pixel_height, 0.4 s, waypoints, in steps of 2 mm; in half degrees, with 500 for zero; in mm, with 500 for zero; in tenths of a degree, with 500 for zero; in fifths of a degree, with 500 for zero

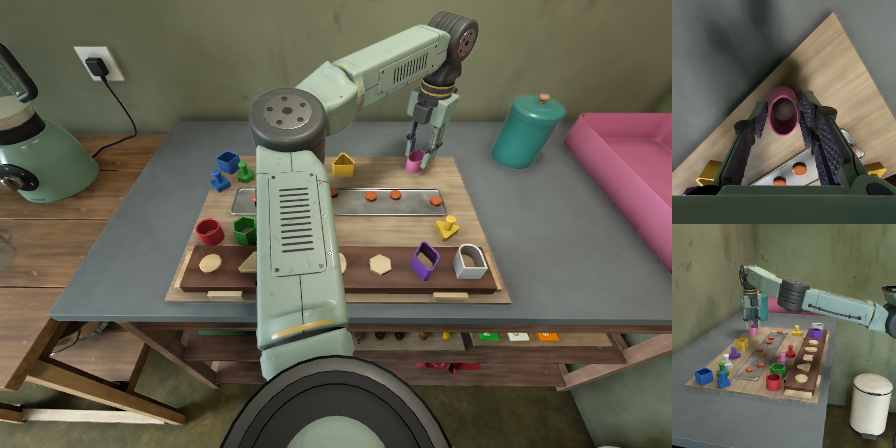R 200 430 585, -1 100 0, 73 0 -69, 39. Base. Head 0 50. Camera 1297, 0 76 65, 100 0 0

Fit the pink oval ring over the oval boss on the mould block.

R419151437500500500496 B500500500
